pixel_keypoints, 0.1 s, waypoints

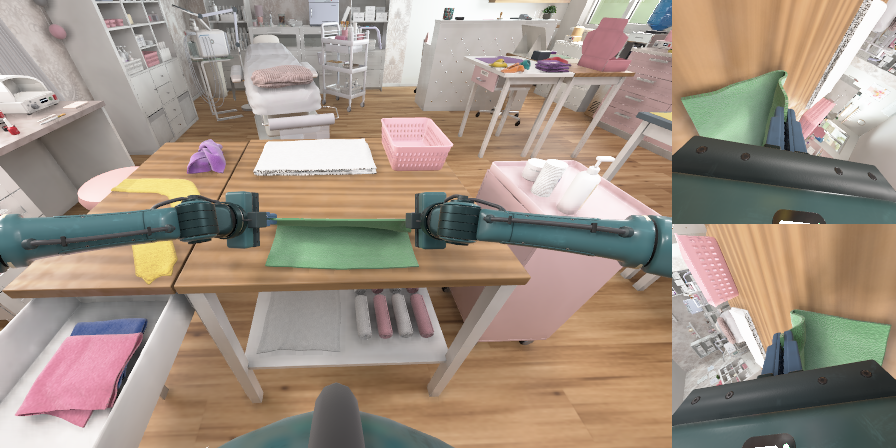R 184 -11 636, -7 -4 100, 1 100 4, 3. L -154 -12 633, 36 -4 93, -2 -100 -3, 3. Base. Head 0 40. Camera 1281, 0 -77 -64

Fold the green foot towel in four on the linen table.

R601525477578508481578518481 L396522477432507481432517482 B500500500 E498500
